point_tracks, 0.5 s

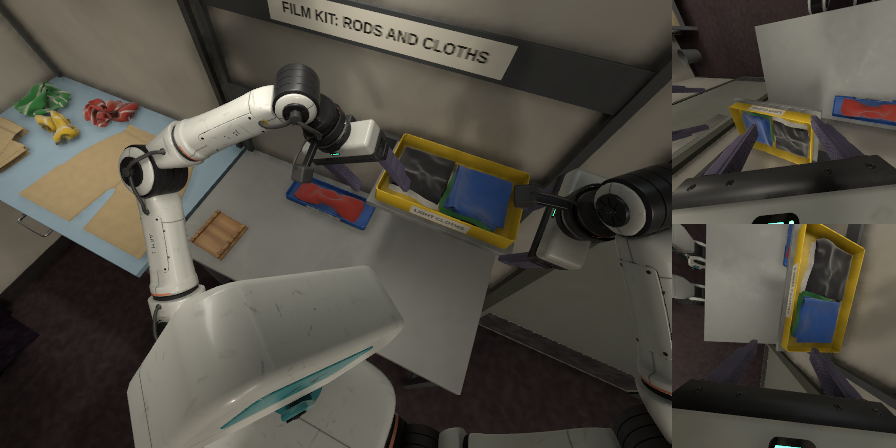R 333 16 556, 10 15 98, 41 -91 10, 97. L 86 -80 605, 54 36 77, -80 -7 59, 99. Base. Camera 973, -1 -49 -87
0: (557.8, 221.5, 0.438)
1: (505.8, 261.3, 0.550)
2: (528.3, 203.0, 0.562)
10: (347.8, 150.4, 0.513)
11: (353.3, 183.2, 0.640)
12: (406.2, 182.4, 0.570)
base: (0.000, 0.000, 0.000)

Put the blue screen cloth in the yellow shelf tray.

0: (555.4, 245.7, 0.418)
1: (501.1, 283.7, 0.530)
2: (527.2, 217.2, 0.541)
10: (321.8, 157.4, 0.506)
11: (326.9, 184.2, 0.639)
12: (381.8, 191.6, 0.569)
